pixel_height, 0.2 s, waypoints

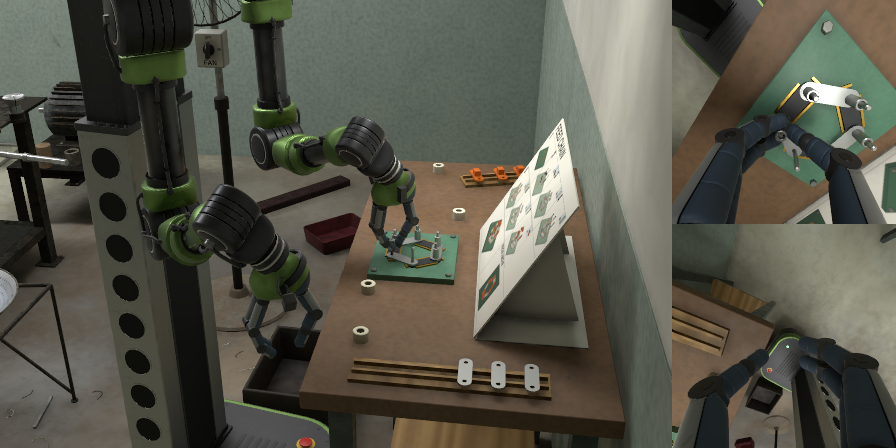R -100 723 1066, 0 100 0, -94 0 -33, 33, tips 0 -26 145, 12 24 146, -12 24 146. L 94 768 1480, 0 100 0, 92 0 40, 0, tips 0 10 145, 12 -5 146, -12 -8 146. Base. Camera 820, -1 44 90, 100 3 0

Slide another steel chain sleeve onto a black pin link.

R283341097500500500499t500501500i500500500m500500500 L393243046500500500500t500496498i500502499m500505498
